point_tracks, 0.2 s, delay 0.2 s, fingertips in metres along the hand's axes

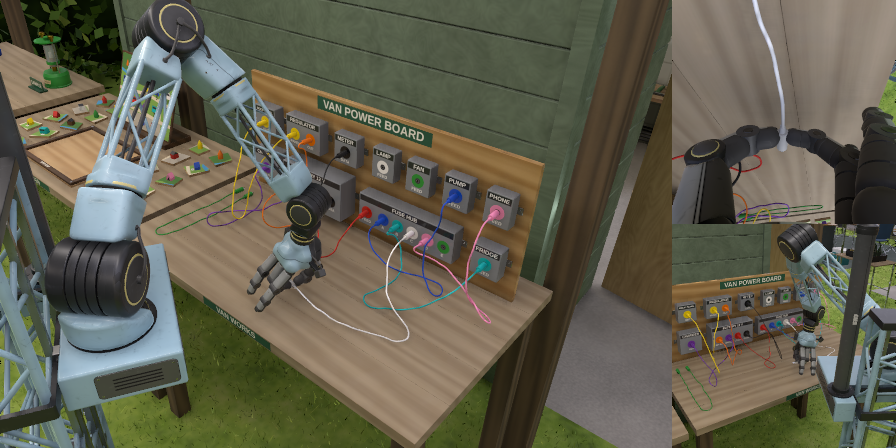R -115 159 1492, -19 72 66, -82 25 -51, 6, tips 0 -17 157, 30 108 170, 0 12 160, -30 99 174. Base. Camera 985, 1 -84 -54
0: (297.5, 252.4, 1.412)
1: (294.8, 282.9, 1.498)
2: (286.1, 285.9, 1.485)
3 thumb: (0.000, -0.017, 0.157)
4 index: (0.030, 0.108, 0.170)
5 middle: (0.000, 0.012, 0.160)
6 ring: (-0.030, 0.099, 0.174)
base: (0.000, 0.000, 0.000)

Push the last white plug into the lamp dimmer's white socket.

0: (307.4, 218.8, 1.375)
1: (299.8, 252.4, 1.458)
2: (292.3, 252.6, 1.450)
3 thumb: (0.000, 0.000, 0.147)
4 index: (0.030, 0.103, 0.173)
5 middle: (0.000, -0.016, 0.140)
6 ring: (-0.030, 0.092, 0.177)
